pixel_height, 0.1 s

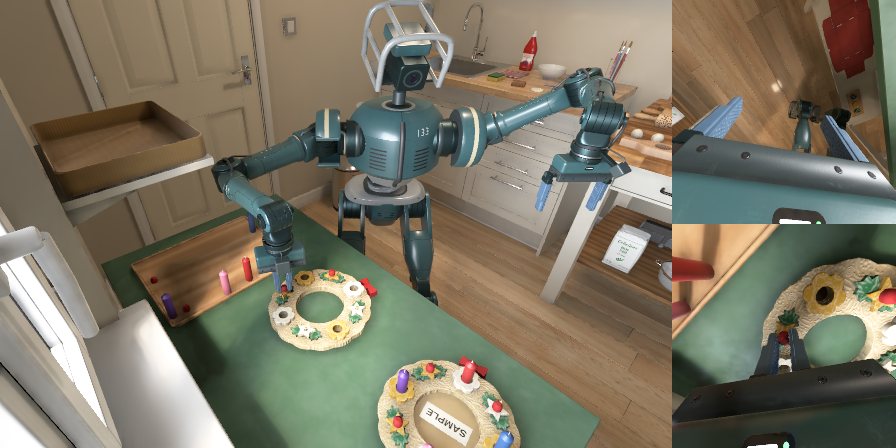R -134 653 657, 0 100 0, 96 0 29, 16. L 536 469 732, 0 100 0, -100 0 -1, 110. Base. Camera 705, 0 58 82, 100 1 0

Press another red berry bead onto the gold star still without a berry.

R283285051500500500485 B500500500
